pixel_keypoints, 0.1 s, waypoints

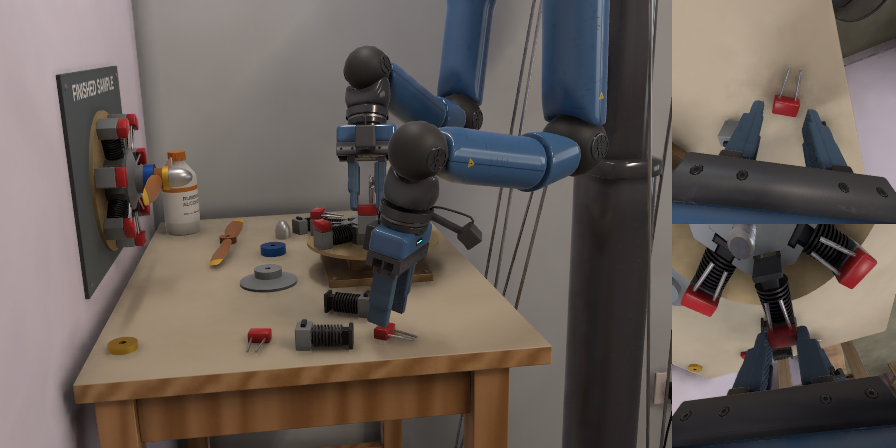R 50 -35 1141, -1 99 -16, 99 -1 -12, 29. L 70 116 974, -15 93 34, -48 24 -84, 44. Base. Camera 396, -4 -97 -25

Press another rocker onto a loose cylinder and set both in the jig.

R529357499523465498536465501 L566503500540637500560614500 B500500500
